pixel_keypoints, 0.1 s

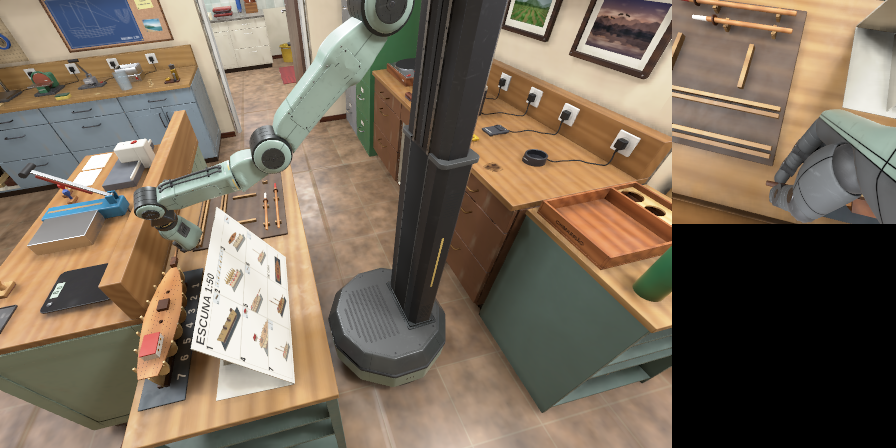R -527 49 1020, -62 28 73, 76 44 47, 0, tips 20 46 148, 22 68 150, 8 53 80, -14 50 70. Base. Camera 796, -7 -73 -68

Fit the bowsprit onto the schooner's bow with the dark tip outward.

R353508496t501505499i501496499m500501499r500500500
